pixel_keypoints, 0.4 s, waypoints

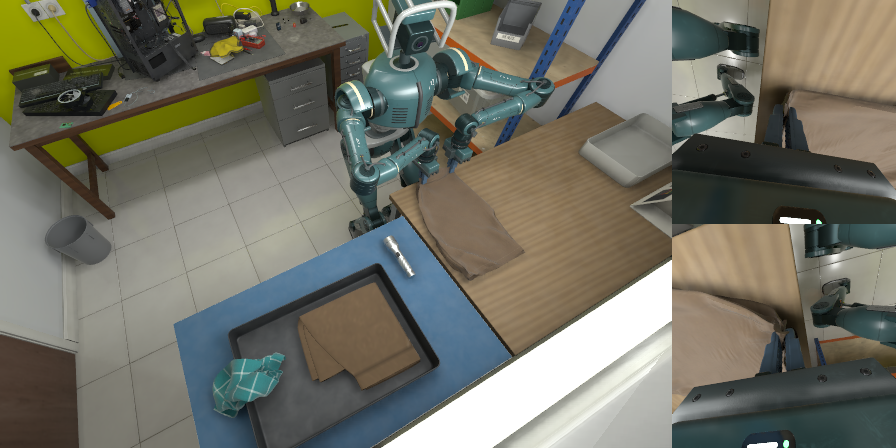R 350 -178 1263, 14 57 81, -44 -70 56, 7. L 471 -226 1288, 1 63 78, 44 70 -57, 6. Base. Camera 1021, -4 -54 -84

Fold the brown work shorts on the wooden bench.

R589395487587431491585427486 L622376488615413491613411486
